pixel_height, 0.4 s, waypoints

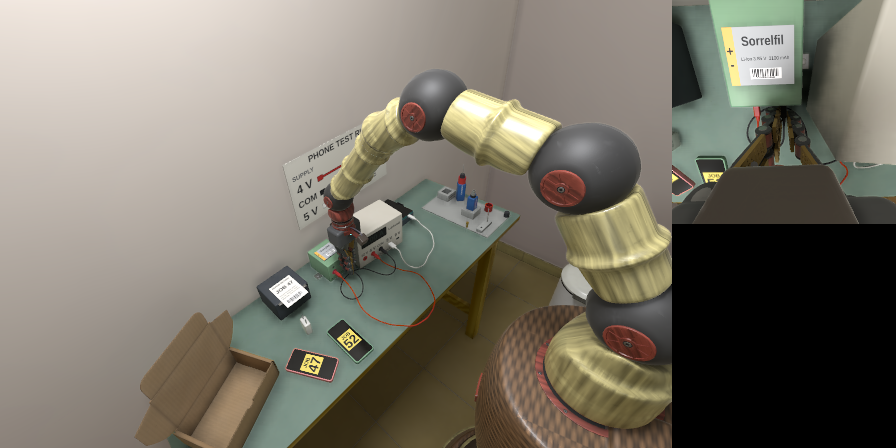R -64 796 761, 0 100 1, 74 0 67, 8. Base. Camera 844, -9 63 77, 99 14 0

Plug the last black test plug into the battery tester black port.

R346263049503500503497 B500500500
